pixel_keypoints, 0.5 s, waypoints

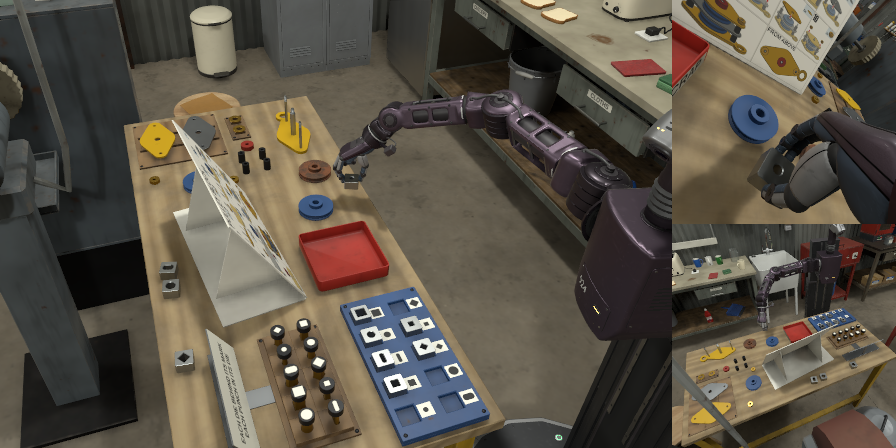R 40 -120 1611, -1 76 65, -100 -4 2, 31, tips 13 17 104, 20 60 106, 6 60 105, -8 34 50, -17 33 45. Base. Camera 1843, 1 -76 -65

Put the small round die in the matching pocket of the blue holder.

R524396434529458439515458437t502524493i498486497m499489496r499501497l500501498 B500500500
